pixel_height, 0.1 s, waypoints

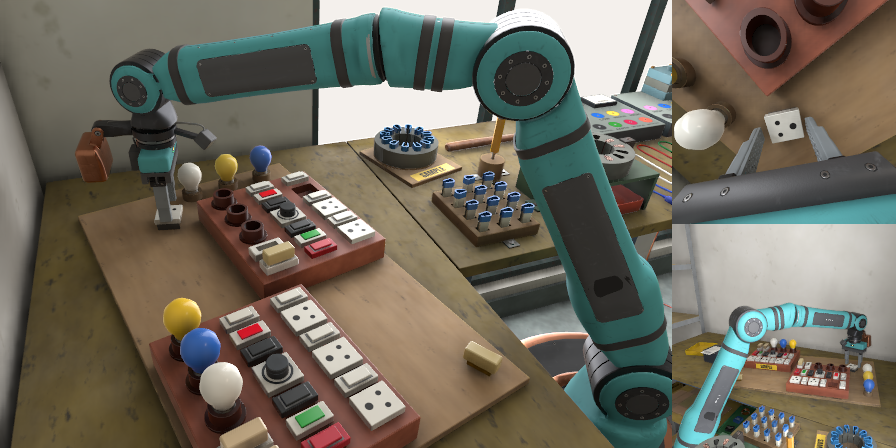R -285 515 812, 0 100 0, 14 0 -99, 58. Base. Camera 568, 2 56 83, 100 -3 0

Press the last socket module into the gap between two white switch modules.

R168207045 B500500500
